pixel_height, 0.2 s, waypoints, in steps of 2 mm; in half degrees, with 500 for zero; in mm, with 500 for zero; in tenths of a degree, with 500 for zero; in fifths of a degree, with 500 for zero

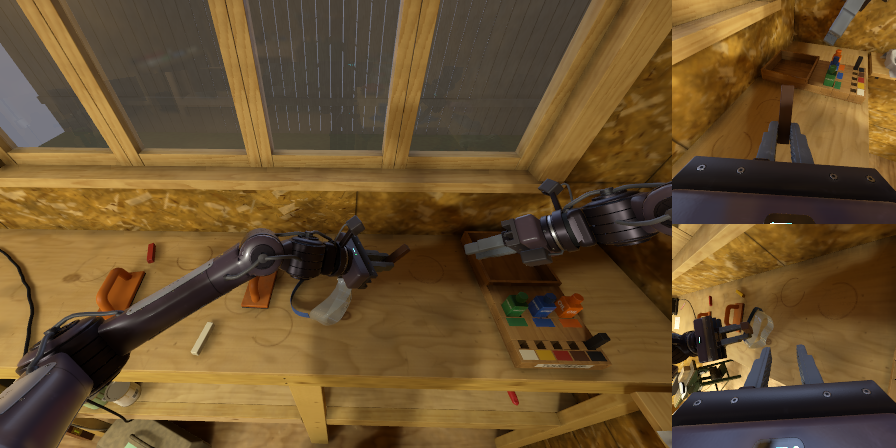R 286 408 352, -61 72 32, 79 58 20, 33. L 110 469 374, 80 49 34, 33 10 -94, 15. Base. Head 0 43. Camera 1646, 0 69 73, 100 0 0

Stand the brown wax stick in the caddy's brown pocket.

R468246622501499504500 L404262590507514496497 B500500500
